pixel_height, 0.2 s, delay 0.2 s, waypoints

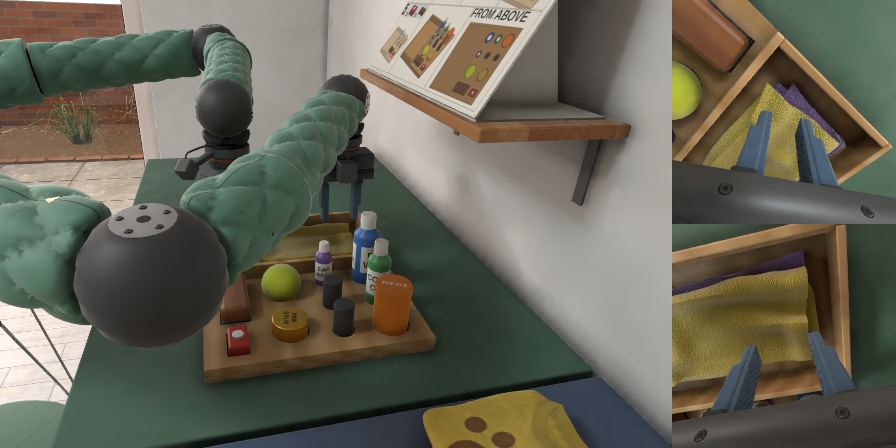R 21 366 796, 1 100 0, 96 -1 28, 46. L -164 368 715, 0 100 0, -69 0 72, 24. Base. Camera 460, 2 44 90, 100 -4 0

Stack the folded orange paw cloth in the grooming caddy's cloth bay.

R334207094500501500500 L232217093501517500500 B500500500
